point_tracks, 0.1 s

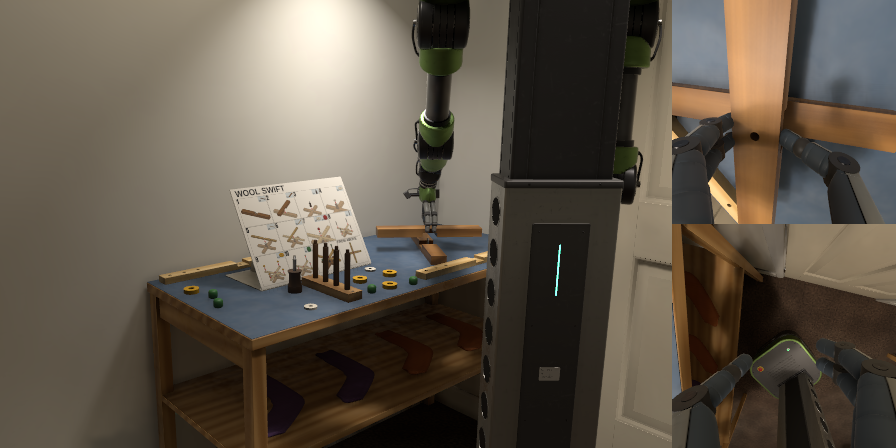R 753 53 1926, 0 98 20, 85 11 -52, 70, tips 0 -44 146, 12 43 147, -12 43 147. L 318 11 2182, 0 100 5, -6 -5 100, 43, tips 0 2 140, 12 -58 147, -12 -58 147. Base. Camera 1351, 0 -98 -21
0: (582.4, 201.9, 1.901)
1: (564.2, 238.5, 1.949)
2: (594.8, 242.1, 1.903)
3: (0.000, -0.044, 0.146)
4: (0.012, 0.043, 0.147)
5: (-0.012, 0.043, 0.147)
10: (426.3, 191.8, 2.177)
11: (424.3, 225.8, 2.214)
12: (428.0, 226.7, 2.151)
13: (0.000, 0.002, 0.140)
14: (0.012, -0.058, 0.147)
15: (-0.012, -0.058, 0.147)
base: (0.000, 0.000, 0.000)

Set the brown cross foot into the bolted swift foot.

0: (582.4, 201.9, 1.901)
1: (564.2, 238.5, 1.949)
2: (594.8, 242.1, 1.902)
10: (425.8, 193.1, 2.178)
11: (424.7, 227.4, 2.204)
12: (427.5, 227.7, 2.156)
13: (0.000, -0.022, 0.123)
14: (0.012, -0.031, 0.148)
15: (-0.012, -0.031, 0.148)
